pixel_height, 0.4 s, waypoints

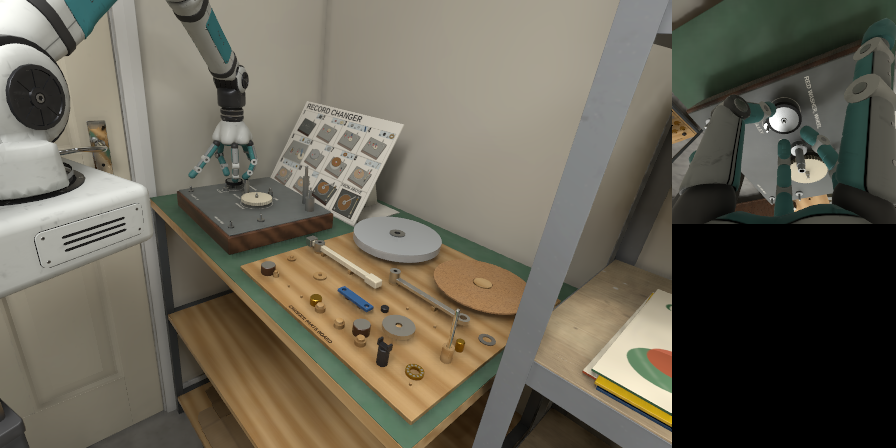R -260 344 1057, 0 100 0, 82 0 -58, 44, tips 0 -29 147, 109 -36 133, 18 24 147, -18 25 147, -110 -35 132. Base. Camera 436, 3 41 91, 100 -8 0

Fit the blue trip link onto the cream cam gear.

R241159148500522500479t500513496i501500499m492489496r507489496l499500499 B500500500
